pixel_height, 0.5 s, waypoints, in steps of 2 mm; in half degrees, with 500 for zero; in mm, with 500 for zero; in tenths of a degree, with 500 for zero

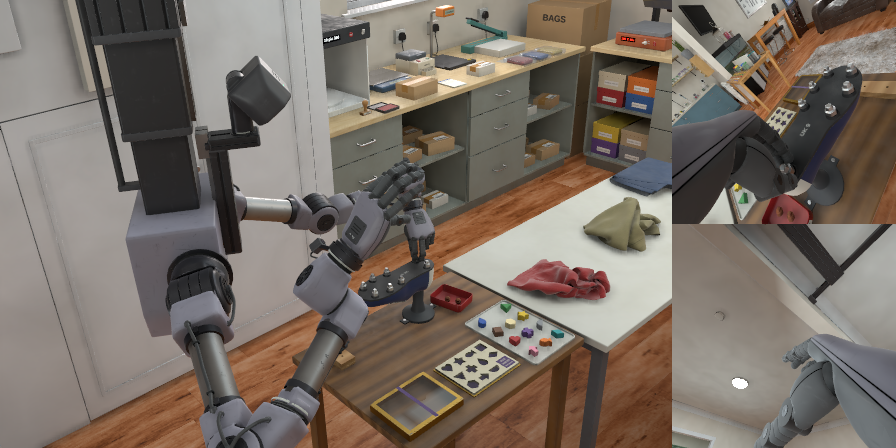R 88 512 1088, 84 -9 53, 3 -97 -23, 96, tips 15 -12 123, 26 105 124, 5 106 125, -16 106 122, -40 102 103. L 166 1041 1771, 0 100 0, -23 0 97, 14, tips 14 -30 125, 22 -59 126, 5 -60 125, -12 -43 55, -28 -40 51. Base. Camera 1232, -3 46 89, 100 7 0

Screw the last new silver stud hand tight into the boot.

R405193360500500500500i500500500r500500500 L414256095500422500510t501502499i501492499m500493500r500502508l501502506 B500500500
